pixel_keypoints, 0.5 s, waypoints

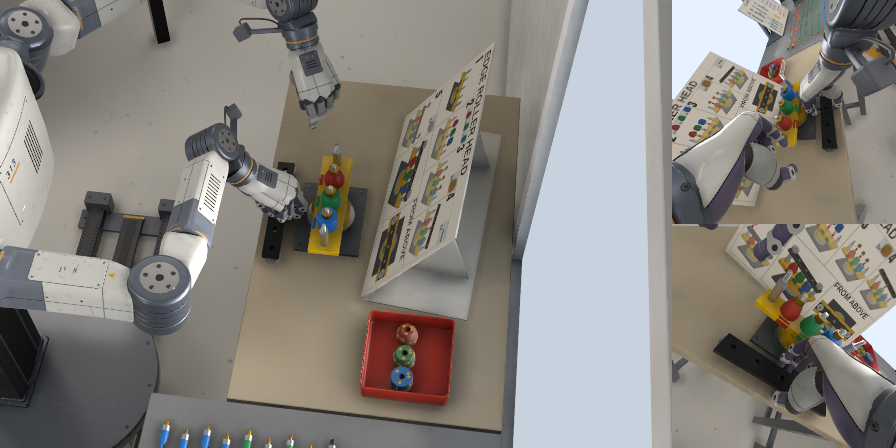R -107 -29 2087, 0 54 84, 99 10 -7, 31, tips 15 23 124, 23 69 125, 6 70 125, -10 40 66, -21 39 60. L -51 -204 2066, 0 54 84, -38 -78 50, 17, tips 15 -24 124, 16 -70 126, 7 -43 74, -10 -40 66, -22 -39 59. Base. Camera 1768, -1 -54 -84

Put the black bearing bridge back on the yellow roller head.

R439420500434475500451477500t501520494i499489497m500490497r500500497l500500498 L470271500t500500500i499499500m500500500r500500500l500500500 B500500500
